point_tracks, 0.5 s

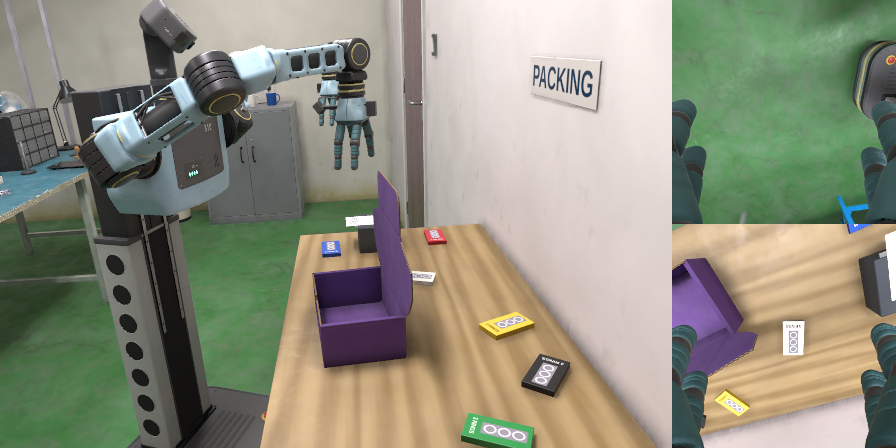R 43 -150 1176, 7 94 32, 33 -33 88, 112, tips 19 -66 131, 19 66 131, -19 66 131, -19 -66 131. L -10 -364 1817, 7 94 32, -33 33 -88, 112, tips 19 66 131, 19 -66 131, -19 -66 131, -19 66 131. Base. Camera 548, -7 -94 -33
0: (351.3, 102.1, 1.137)
1: (345.0, 163.0, 1.118)
2: (362.7, 150.3, 1.234)
3: (0.019, -0.066, 0.131)
4: (0.019, 0.066, 0.131)
5: (-0.019, 0.066, 0.131)
6: (-0.019, -0.066, 0.131)
10: (329.8, 82.7, 1.778)
11: (325.6, 121.2, 1.759)
12: (338.4, 115.5, 1.875)
13: (0.019, 0.066, 0.131)
14: (0.019, -0.066, 0.131)
15: (-0.019, -0.066, 0.131)
16: (-0.019, 0.066, 0.131)
base: (0.000, 0.000, 0.000)

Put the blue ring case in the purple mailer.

0: (351.1, 102.0, 1.136)
1: (344.9, 163.0, 1.117)
2: (362.6, 150.3, 1.234)
10: (329.6, 82.6, 1.777)
11: (325.5, 121.2, 1.758)
12: (338.3, 115.4, 1.875)
base: (-0.008, 0.104, -0.055)
